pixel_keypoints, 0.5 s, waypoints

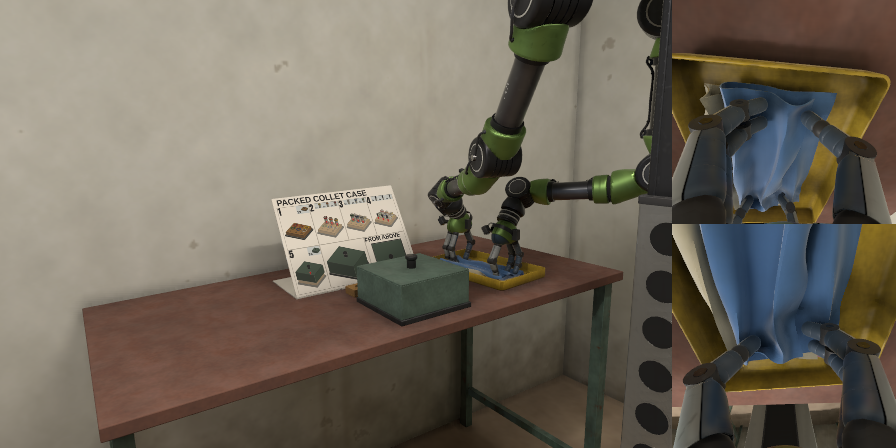R 497 139 1451, 7 97 22, 82 -17 54, 49, tips 0 -35 145, 12 27 146, -12 35 146. L 407 109 1616, 6 98 21, 84 -16 52, 36, tips 0 27 145, 12 -26 146, -12 -26 146. Base. Camera 474, -4 -98 -20

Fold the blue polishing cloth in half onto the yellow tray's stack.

R670510503658574498679564507t500490501i500511500m500512499 L624496504633546508614553498t500511500i500480500m500481499 B500500500
